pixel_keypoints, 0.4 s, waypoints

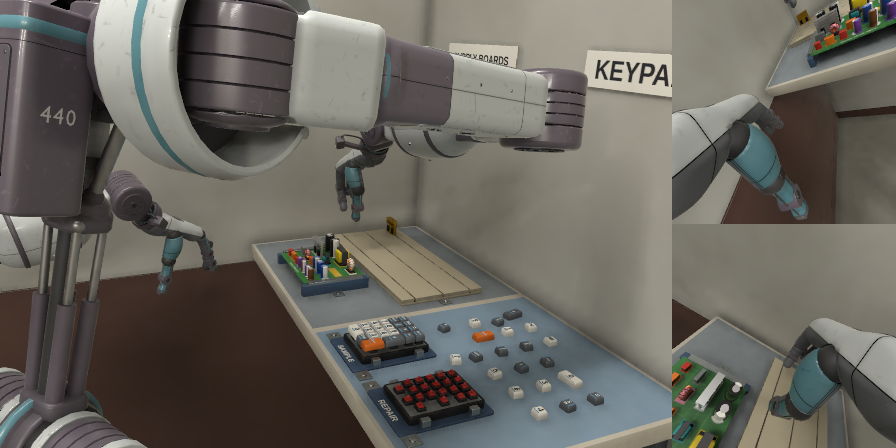R 33 -37 1403, -4 95 31, -35 -30 89, 35, tips 21 19 153, 22 96 155, 9 54 92. L -341 118 1334, 0 93 37, -57 30 -76, 119, tips 21 14 152, 30 -130 154, 6 -130 154. Base. Camera 528, 2 -95 -32

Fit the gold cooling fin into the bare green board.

R556402583559474581548464582t500500500i500500500m500500501 L347503500328592500374559500i500500500m500500500 B500500500
